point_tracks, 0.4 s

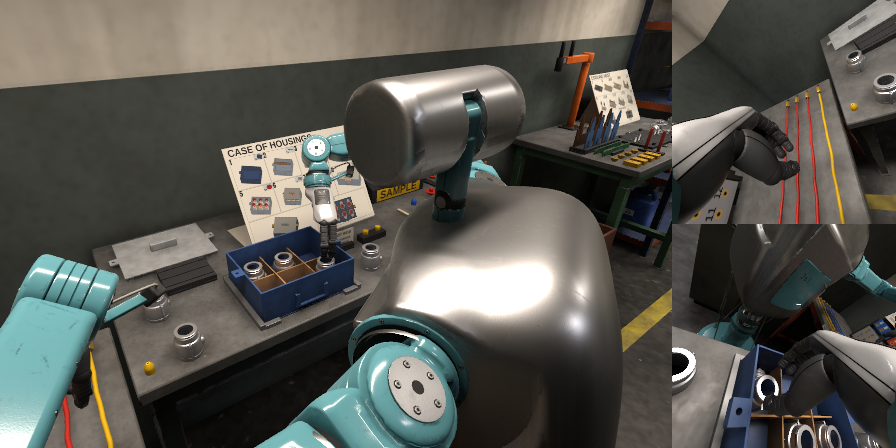R -21 51 979, 0 89 46, 12 46 -88, 46, tips 15 16 124, 21 77 126, 4 77 125. L -331 212 521, 0 88 47, 90 21 -39, 15, tips 15 -31 124, 21 -62 125, 4 -62 125. Base. Camera 1463, 0 -88 -47
0: (325.8, 198.2, 0.924)
1: (324.7, 237.9, 1.008)
2: (327.7, 252.1, 0.950)
3: (0.015, 0.016, 0.124)
4: (0.021, 0.077, 0.126)
5: (0.004, 0.077, 0.125)
10: (39.0, 318.0, 0.465)
11: (80.2, 397.6, 0.514)
12: (61.7, 387.3, 0.528)
13: (0.015, -0.031, 0.124)
14: (0.021, -0.062, 0.125)
15: (0.004, -0.062, 0.125)
base: (0.000, 0.000, 0.000)

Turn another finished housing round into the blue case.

0: (350.4, 182.8, 0.942)
1: (351.4, 222.0, 1.031)
2: (348.2, 237.4, 0.962)
3: (0.015, 0.010, 0.124)
4: (0.021, 0.084, 0.126)
5: (0.004, 0.084, 0.125)
10: (39.2, 317.9, 0.465)
11: (80.4, 397.6, 0.514)
12: (61.8, 387.3, 0.528)
14: (0.021, -0.061, 0.125)
15: (0.004, -0.061, 0.125)
